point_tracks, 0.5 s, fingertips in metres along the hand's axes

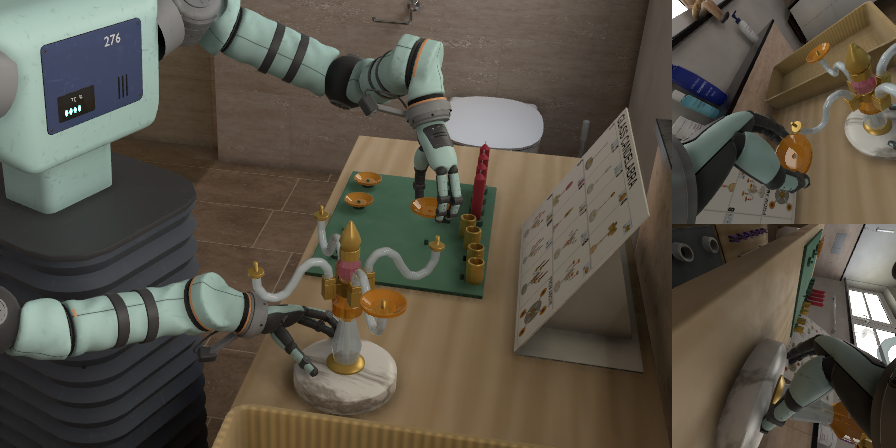R -19 190 1286, 73 68 1, 45 -48 75, 79, tips 3 -6 103, 13 87 104, 3 85 105. L 137 -28 1260, -6 88 48, -45 -45 77, 51, tips 13 -7 105, 20 -70 105, 6 -70 105. Base. Camera 818, 2 -88 -48
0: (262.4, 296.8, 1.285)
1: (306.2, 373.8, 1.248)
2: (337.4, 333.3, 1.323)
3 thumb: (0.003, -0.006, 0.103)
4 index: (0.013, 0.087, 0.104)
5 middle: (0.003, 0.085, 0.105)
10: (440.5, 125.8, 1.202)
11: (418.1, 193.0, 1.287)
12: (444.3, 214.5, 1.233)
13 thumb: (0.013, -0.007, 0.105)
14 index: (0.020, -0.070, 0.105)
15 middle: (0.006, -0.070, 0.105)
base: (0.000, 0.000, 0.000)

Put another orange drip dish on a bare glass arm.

0: (263.0, 300.7, 1.287)
1: (306.3, 378.0, 1.251)
2: (337.3, 338.0, 1.325)
3 thumb: (0.013, -0.006, 0.105)
4 index: (0.018, 0.085, 0.105)
5 middle: (0.003, 0.084, 0.105)
10: (452.4, 132.3, 1.144)
11: (433.5, 204.3, 1.224)
12: (449.8, 223.4, 1.178)
13 thumb: (0.014, -0.022, 0.104)
14 index: (0.019, -0.062, 0.105)
15 middle: (0.006, -0.063, 0.104)
